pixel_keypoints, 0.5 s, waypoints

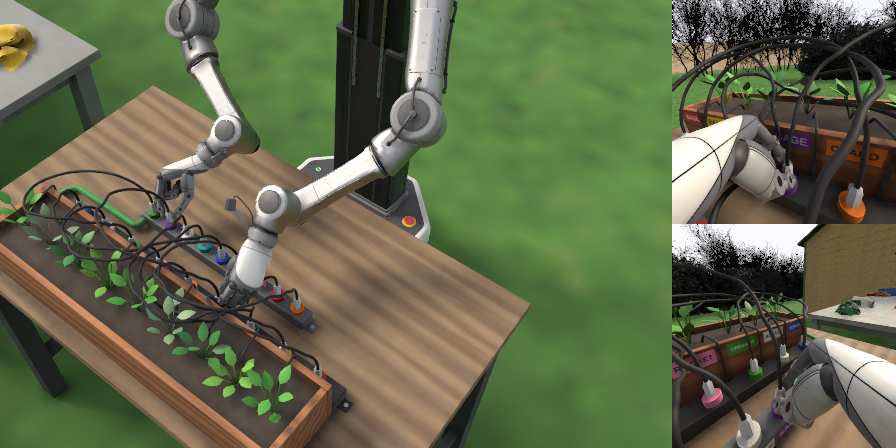R -380 -25 1668, -19 96 22, -98 -19 -1, 1, tips 17 39 133, 18 64 135, 7 49 68, -11 47 60. L -241 158 1520, -54 63 55, -4 -68 74, 1, tips 17 -39 134, 21 -62 136, 7 -49 68, -11 -46 62. Base. Camera 1340, 2 -64 -77

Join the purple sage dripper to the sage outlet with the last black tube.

R336402487339480491327477492t500496500i501503499m500500500r500500500 L410558486383596492382614488t498507501i494492500m499502510r500503512 B500500500
